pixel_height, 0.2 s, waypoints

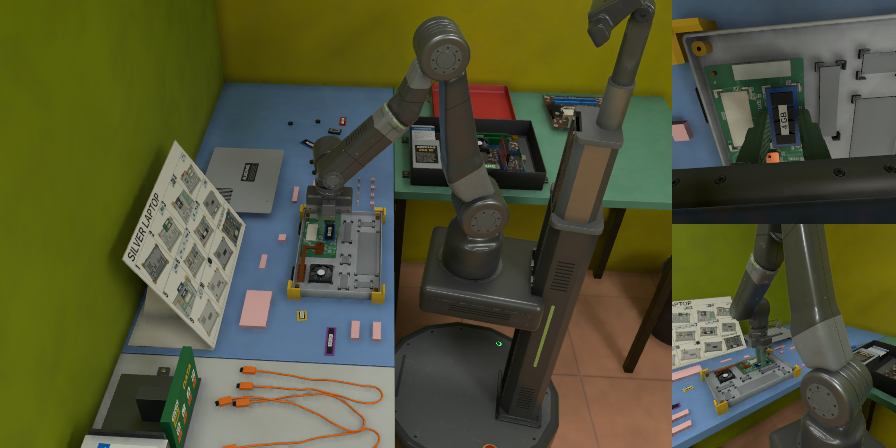R -13 1120 1302, 0 100 0, 100 0 -6, 28. Base. Camera 1151, 0 65 76, 100 0 0

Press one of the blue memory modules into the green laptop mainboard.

R329231021500500500473 B500500500
